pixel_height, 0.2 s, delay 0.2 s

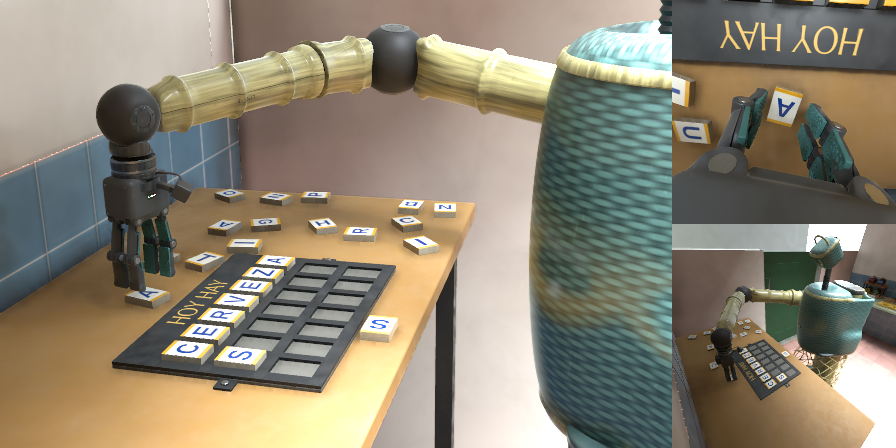R -293 464 1217, 0 100 0, -50 0 -87, 52. Base. Camera 508, -1 31 95, 100 3 0

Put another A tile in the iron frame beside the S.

R143271041501500501500 B500500500
